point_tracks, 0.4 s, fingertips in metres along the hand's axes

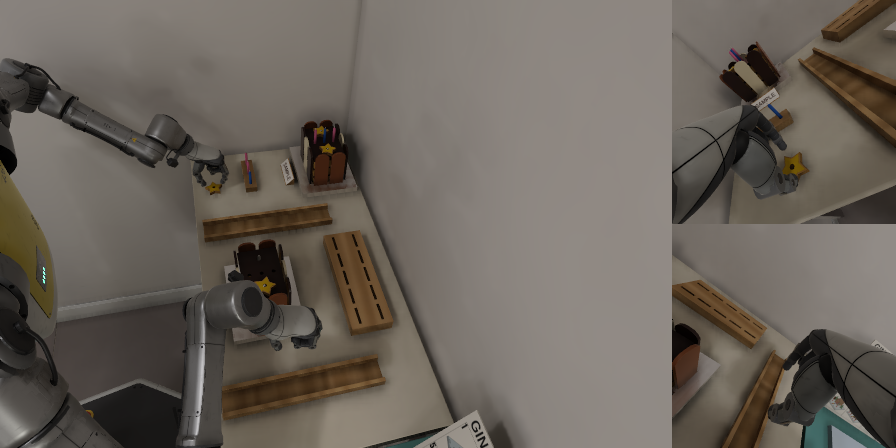R -84 242 996, -8 65 76, 97 -14 22, 38, tips 12 13 134, 16 88 135, 7 47 80, -11 43 71. L -382 -132 1484, -8 65 75, -94 20 -27, 25, tips 14 -22 134, 16 -80 136, 7 -47 80, -10 -43 72. Base. Camera 1105, 8 -65 -75
0: (295.6, 309.5, 0.905)
1: (281.1, 341.7, 0.990)
2: (308.5, 336.4, 1.002)
3 thumb: (0.012, 0.013, 0.134)
4 index: (0.016, 0.088, 0.135)
5 middle: (0.007, 0.047, 0.080)
6 ring: (-0.011, 0.043, 0.071)
10: (207.5, 150.9, 1.393)
11: (204.8, 181.7, 1.478)
12: (219.4, 179.2, 1.490)
13 thumb: (0.014, -0.022, 0.134)
14 index: (0.016, -0.080, 0.136)
15 middle: (0.007, -0.047, 0.080)
16 ring: (-0.010, -0.043, 0.072)
base: (0.000, 0.000, 0.000)

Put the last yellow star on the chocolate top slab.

3 thumb: (0.013, 0.013, 0.134)
4 index: (0.016, 0.089, 0.135)
5 middle: (0.006, 0.047, 0.080)
6 ring: (-0.011, 0.044, 0.071)
10: (208.7, 157.3, 1.413)
11: (207.6, 186.8, 1.499)
12: (218.8, 185.2, 1.508)
13 thumb: (0.015, -0.030, 0.133)
14 index: (0.017, -0.069, 0.134)
15 middle: (0.007, -0.047, 0.079)
16 ring: (-0.010, -0.043, 0.071)
